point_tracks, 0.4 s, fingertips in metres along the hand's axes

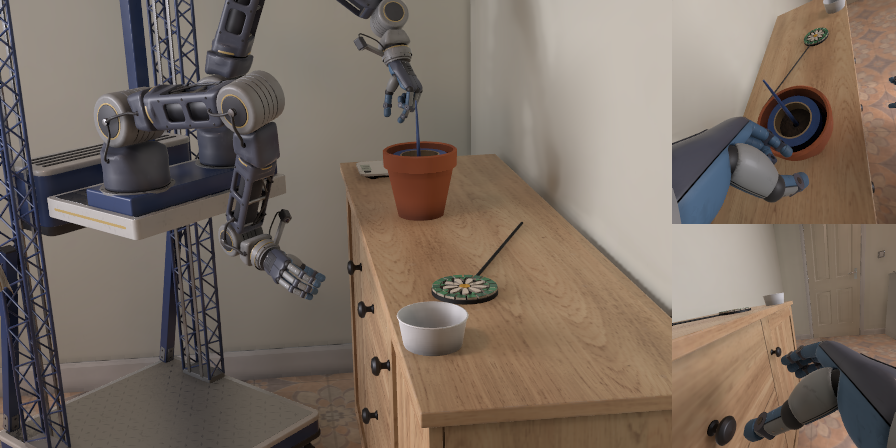R -37 112 1851, 89 45 -4, -11 13 -99, 74, tips 13 -4 105, 18 82 105, 3 83 105, -10 84 102. L 127 -236 2041, -30 92 25, -71 -39 59, 14, tips 12 -20 104, 13 -57 105, 5 -37 62, -8 -34 56. Camera 1369, -4 -96 -29
0: (262.0, 252.5, 1.856)
1: (319.3, 276.0, 1.898)
2: (313.0, 285.0, 1.805)
3 thumb: (0.013, -0.004, 0.105)
4 index: (0.018, 0.082, 0.105)
5 middle: (0.003, 0.083, 0.105)
6 ring: (-0.010, 0.084, 0.102)
10: (411.5, 60.4, 2.011)
11: (388.1, 111.5, 2.051)
12: (399.8, 116.6, 2.031)
13 thumb: (0.012, -0.020, 0.104)
14 index: (0.013, -0.057, 0.105)
15 middle: (0.005, -0.037, 0.062)
16 ring: (-0.008, -0.034, 0.056)

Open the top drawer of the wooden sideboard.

0: (265.4, 287.8, 1.871)
1: (325.2, 293.8, 1.920)
2: (324.4, 305.6, 1.827)
3 thumb: (0.013, -0.004, 0.104)
4 index: (0.018, 0.083, 0.105)
6 ring: (-0.011, 0.083, 0.102)
10: (411.5, 60.5, 2.011)
11: (388.1, 111.5, 2.051)
12: (399.9, 116.6, 2.031)
14 index: (0.013, -0.058, 0.105)
16 ring: (-0.008, -0.034, 0.055)
